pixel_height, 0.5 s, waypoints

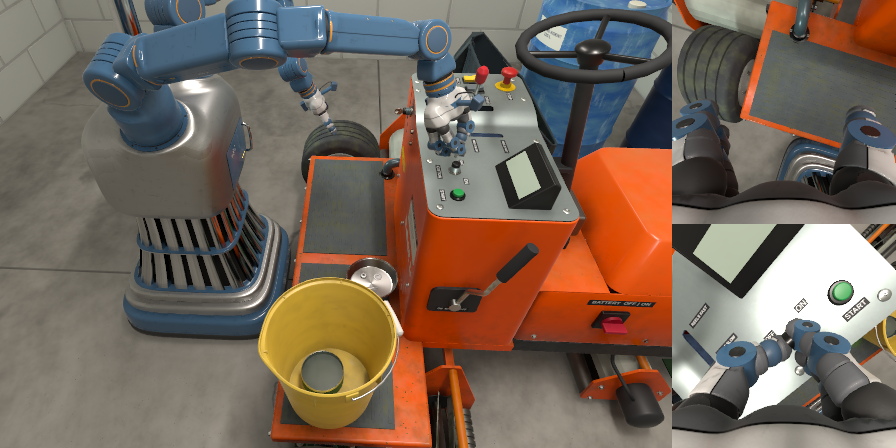R 255 537 769, 40 89 -21, -75 19 -63, 0, tips 0 -4 110, 15 11 120, -15 22 117. L -30 817 1309, 45 88 14, 29 0 -96, 115, tips 0 72 116, 15 -71 117, -15 -70 117. Camera 1073, 0 71 70, 100 0 0

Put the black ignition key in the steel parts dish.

R451134553500500500500t500504497i495493496m500500500 L325117256t500500500i500500500m500500500
